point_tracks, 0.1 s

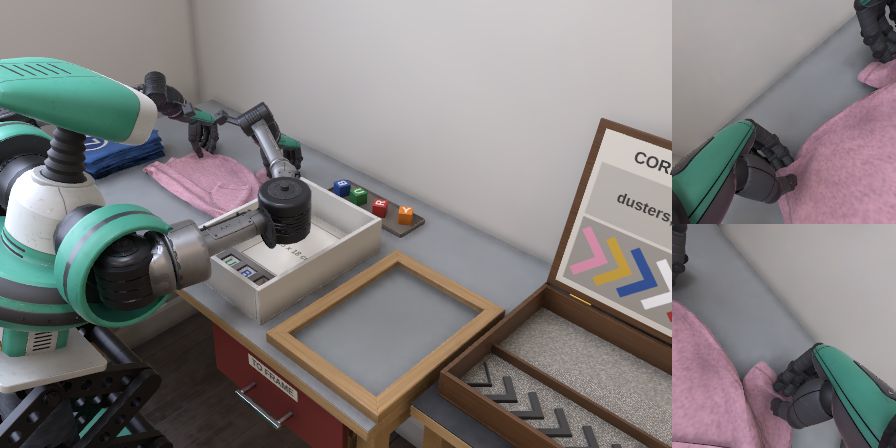R -144 -120 1706, -2 82 57, 42 -51 75, 8, tips 15 33 125, 21 55 126, 4 56 126, -12 61 121, -28 61 109. L -332 -185 1798, 0 83 56, -71 39 -58, 10, tips 15 -33 125, 21 -58 126, 4 -59 125, -12 -57 122, -28 -61 109. Base. Camera 873, 2 -83 -56
0: (273.5, 128.2, 1.638)
1: (272.3, 175.8, 1.696)
2: (277.9, 170.5, 1.717)
3: (0.015, 0.033, 0.125)
4: (0.021, 0.055, 0.126)
5: (0.004, 0.056, 0.126)
6: (-0.012, 0.061, 0.121)
7: (-0.028, 0.061, 0.109)
10: (199.0, 106.3, 1.731)
11: (199.0, 152.0, 1.789)
12: (208.7, 148.0, 1.807)
13: (0.015, -0.033, 0.125)
14: (0.021, -0.058, 0.126)
15: (0.004, -0.059, 0.125)
16: (-0.012, -0.057, 0.122)
17: (-0.028, -0.061, 0.109)
base: (0.000, 0.000, 0.000)

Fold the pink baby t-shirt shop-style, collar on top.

0: (273.9, 130.0, 1.641)
1: (273.3, 176.8, 1.701)
2: (277.3, 173.0, 1.716)
3: (0.015, 0.039, 0.125)
4: (0.021, 0.047, 0.125)
5: (0.004, 0.050, 0.126)
6: (-0.012, 0.057, 0.121)
7: (-0.028, 0.056, 0.109)
10: (198.4, 108.1, 1.733)
11: (200.0, 153.0, 1.794)
12: (206.5, 150.3, 1.806)
13: (0.015, -0.040, 0.124)
14: (0.021, -0.052, 0.126)
15: (0.004, -0.054, 0.125)
16: (-0.012, -0.051, 0.122)
17: (-0.028, -0.056, 0.109)
